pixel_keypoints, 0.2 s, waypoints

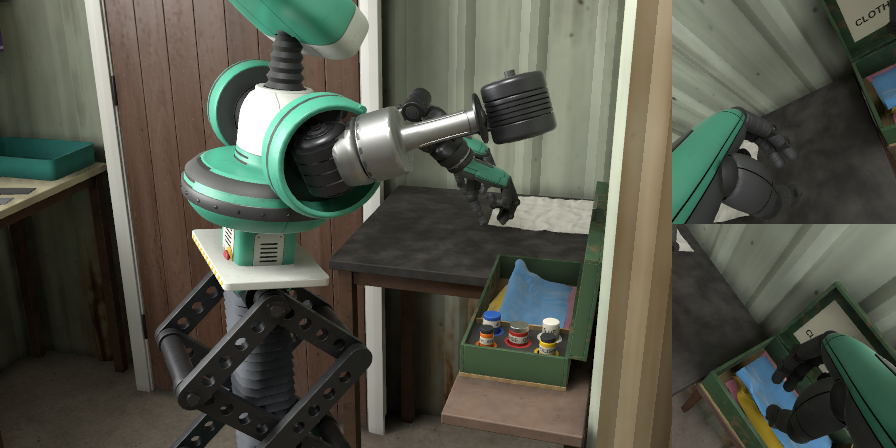R 306 -13 1577, 14 93 34, 99 -16 4, 21, tips 15 29 124, 24 65 125, 6 65 125, -10 40 66, -21 39 59. L 301 -79 1751, 14 93 35, -99 11 10, 21, tips 15 -28 124, 24 -65 126, 6 -65 125, -10 -40 66, -21 -39 59. Base. Camera 1487, -3 -94 -34

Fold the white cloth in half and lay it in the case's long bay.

R650402500642491500665485500t500500500i500500500m500500500r500500500l500500500 L632365500t500500500i500500500m500500500r500500500l501500499 B505494570
